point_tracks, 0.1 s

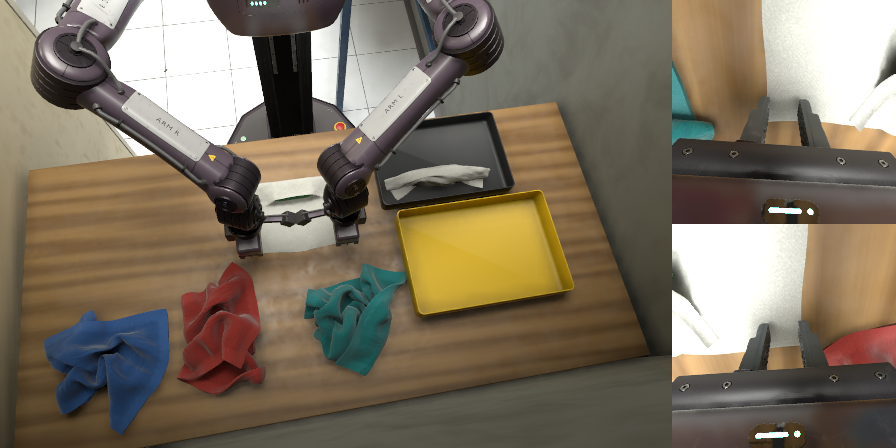R -183 42 1025, -4 33 94, 15 93 -32, 30. L 13 17 1040, -3 33 94, -15 -93 32, 30. Base. Camera 1012, 3 -33 -94
0: (245.1, 224.1, 0.912)
1: (252.0, 231.3, 1.033)
2: (254.1, 252.4, 1.017)
10: (343.2, 211.7, 0.927)
11: (339.1, 220.2, 1.049)
12: (342.5, 240.9, 1.032)
base: (0.000, 0.000, 0.000)

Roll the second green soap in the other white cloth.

0: (245.6, 224.7, 0.918)
1: (252.5, 231.7, 1.039)
2: (254.5, 252.7, 1.023)
10: (343.0, 212.8, 0.933)
11: (339.0, 221.1, 1.054)
12: (342.4, 241.7, 1.038)
